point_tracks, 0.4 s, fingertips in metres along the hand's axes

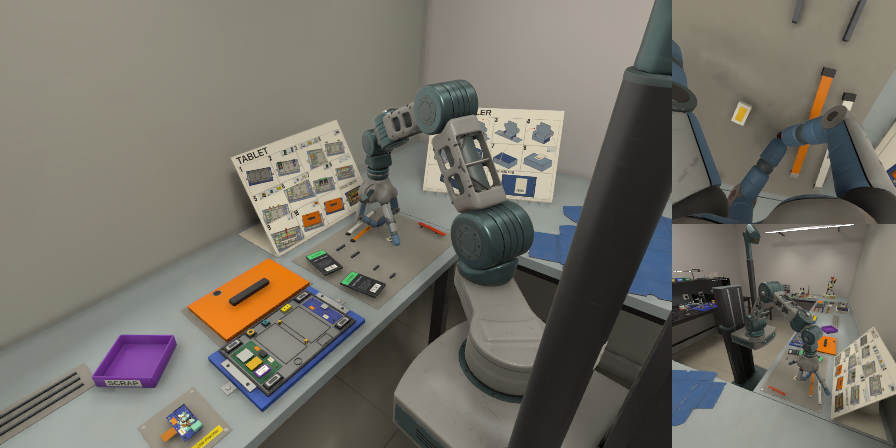R 123 3 1192, 4 86 52, -33 -48 82, 160, tips 0 -126 136, 9 0 144, 0 125 137, -9 0 144. Base. Camera 1473, -4 -86 -52
0: (376.8, 187.9, 1.131)
1: (389.6, 239.5, 1.119)
2: (364.6, 210.5, 1.266)
3 thumb: (0.000, -0.126, 0.136)
4 index: (0.009, 0.000, 0.144)
5 middle: (0.000, 0.125, 0.137)
6 ring: (-0.009, 0.000, 0.144)
base: (0.000, 0.000, 0.000)

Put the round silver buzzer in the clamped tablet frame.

0: (361.8, 194.8, 1.066)
1: (377.5, 249.0, 1.057)
2: (348.4, 218.2, 1.200)
3 thumb: (0.000, -0.126, 0.135)
4 index: (0.000, 0.000, 0.137)
5 middle: (0.000, 0.126, 0.136)
6 ring: (0.000, 0.000, 0.137)
